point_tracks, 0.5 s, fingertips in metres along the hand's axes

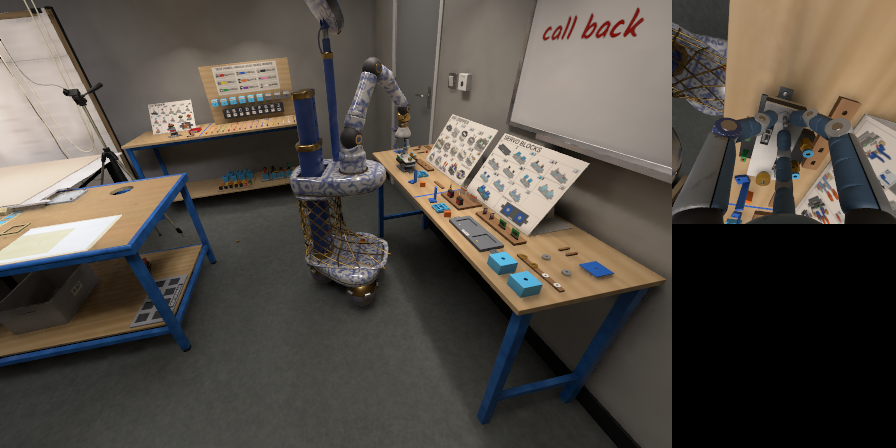R 407 -446 1746, 9 84 54, 99 -4 -10, 18, tips 0 -17 147, 14 9 146, -15 9 147. Base. Camera 1392, -9 -84 -53
0: (402.2, 130.5, 1.682)
1: (398.3, 150.5, 1.748)
2: (404.6, 150.0, 1.745)
3 thumb: (0.000, -0.017, 0.147)
4 index: (0.014, 0.009, 0.146)
5 middle: (-0.015, 0.009, 0.147)
base: (0.000, 0.000, 0.000)

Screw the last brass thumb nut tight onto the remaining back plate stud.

0: (402.1, 130.5, 1.682)
1: (399.5, 149.5, 1.762)
2: (403.3, 151.2, 1.732)
4 index: (0.015, 0.009, 0.147)
